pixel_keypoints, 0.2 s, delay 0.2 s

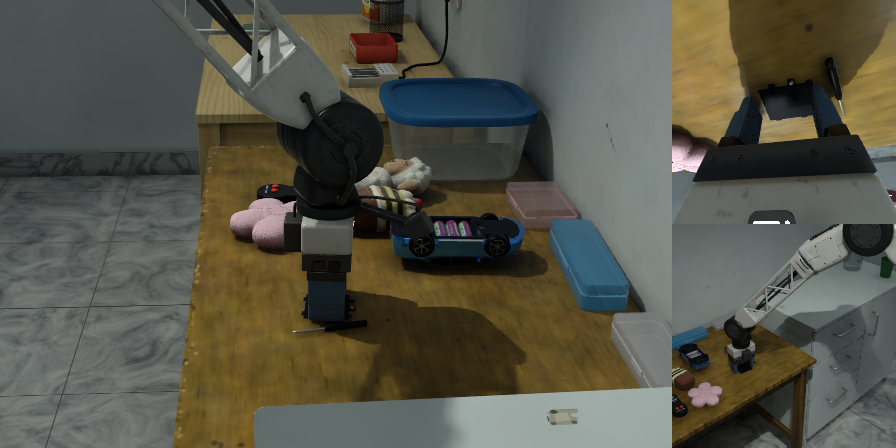R -9 79 1145, -1 92 39, -4 39 -92, 63. Camera 532, 1 -92 -39

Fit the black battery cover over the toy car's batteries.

R492449497493573499488625495
